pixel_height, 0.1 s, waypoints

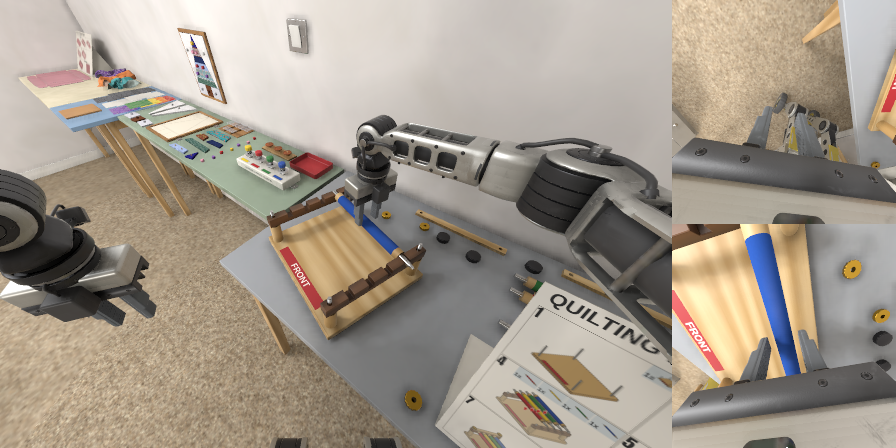R 77 404 430, 0 100 0, 84 0 54, 39. L -310 349 158, 0 100 0, 96 0 29, 32. Base. Head 0 45. Camera 524, 0 71 71, 100 0 0

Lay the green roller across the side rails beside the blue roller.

R381215137500499499500 L131312176500500499500 B500500500 E502500
